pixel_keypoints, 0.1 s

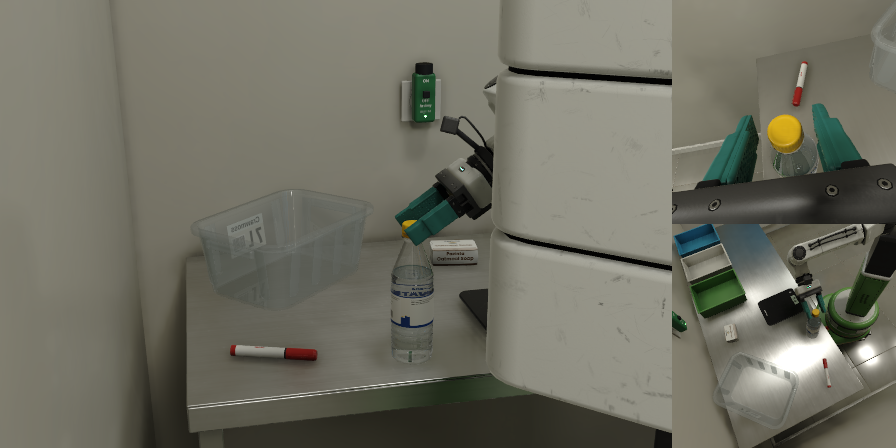R 110 4 1207, -80 59 7, -15 -31 94, 54. Camera 1499, -2 -95 -32

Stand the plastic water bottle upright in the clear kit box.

R641434502579515500568492500
